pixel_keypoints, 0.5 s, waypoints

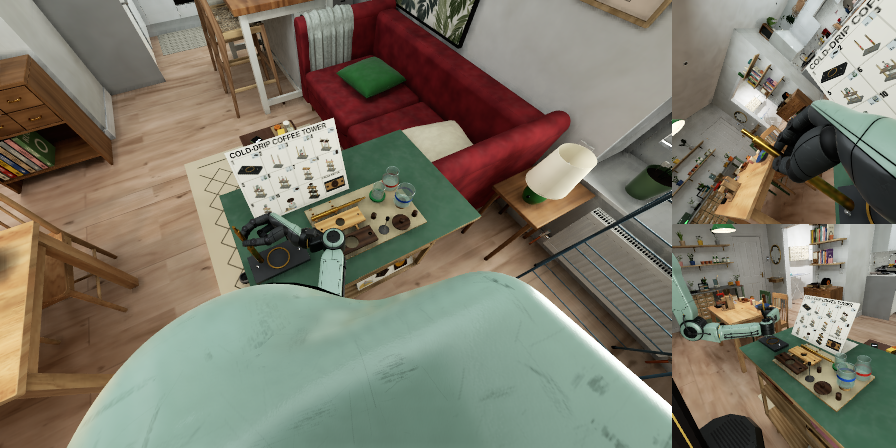R -267 44 771, -89 41 -19, -45 -78 44, 7, tips 20 43 148, 31 69 150, 7 69 149, -13 51 67. Camera 906, 0 -50 -86

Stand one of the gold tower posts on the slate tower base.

R445502500408530497406523492t504534485i497483493m500484491r500499501
